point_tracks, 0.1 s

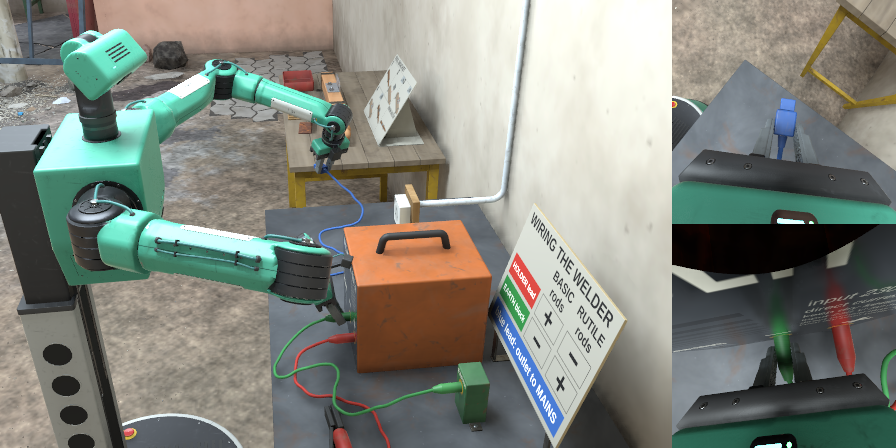R 8 223 1663, 44 76 48, 11 48 -87, 21. L -40 -177 2161, -22 62 75, 84 -27 47, 27. Base. Camera 1089, -1 -87 -49
0: (316.0, 279.5, 1.606)
1: (337.6, 310.2, 1.681)
2: (339.4, 320.2, 1.646)
10: (330.7, 139.6, 2.071)
11: (328.7, 165.2, 2.172)
12: (316.1, 168.6, 2.150)
base: (0.000, 0.000, 0.000)

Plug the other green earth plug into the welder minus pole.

0: (321.7, 279.0, 1.606)
1: (343.5, 311.9, 1.673)
2: (344.5, 317.1, 1.655)
10: (330.9, 139.7, 2.072)
11: (325.2, 166.2, 2.166)
12: (319.9, 167.7, 2.157)
